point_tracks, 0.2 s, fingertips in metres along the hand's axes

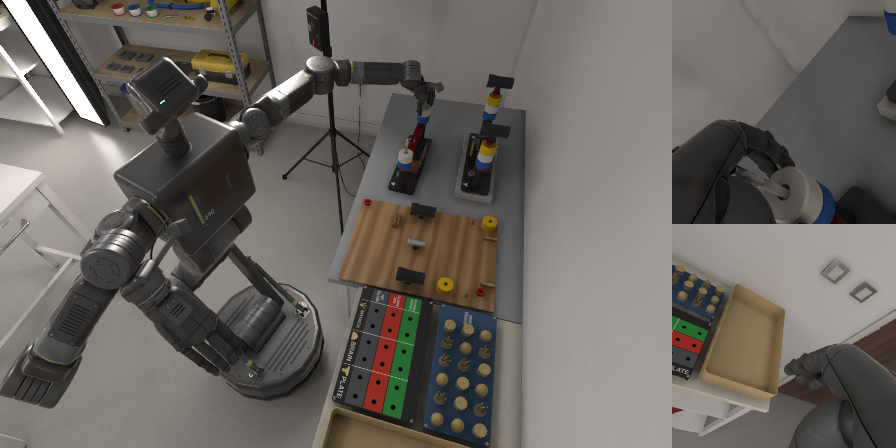R -222 202 713, 5 62 79, 84 40 -36, 96, tips 15 -12 123, 21 106 124, 4 106 125, -13 107 122, -28 104 102. L 338 -443 1529, 7 62 78, -59 66 -46, 45, tips 15 -15 124, 24 -75 125, 6 -74 125, -10 -43 56, -22 -41 51. Base. Camera 1126, -5 -61 -79
0: (188.0, 305.7, 0.618)
1: (187.7, 320.3, 0.734)
2: (235.0, 352.9, 0.691)
3 thumb: (0.015, -0.012, 0.123)
4 index: (0.021, 0.106, 0.124)
5 middle: (0.004, 0.106, 0.125)
6 ring: (-0.013, 0.107, 0.122)
7 little: (-0.028, 0.104, 0.102)
10: (426.4, 79.5, 1.435)
11: (419.0, 112.0, 1.514)
12: (427.2, 103.2, 1.544)
13 thumb: (0.015, -0.015, 0.124)
14 index: (0.024, -0.075, 0.125)
15 middle: (0.006, -0.074, 0.125)
16 ring: (-0.010, -0.043, 0.056)
17 little: (-0.022, -0.041, 0.051)
base: (0.000, 0.000, 0.000)

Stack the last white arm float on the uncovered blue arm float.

0: (187.7, 306.1, 0.618)
1: (187.6, 320.5, 0.733)
2: (234.9, 353.2, 0.691)
10: (426.3, 79.5, 1.435)
11: (417.9, 113.1, 1.511)
12: (428.1, 102.2, 1.547)
13 thumb: (0.015, -0.009, 0.124)
14 index: (0.024, -0.083, 0.125)
15 middle: (0.006, -0.084, 0.125)
16 ring: (-0.010, -0.041, 0.060)
17 little: (-0.022, -0.040, 0.055)
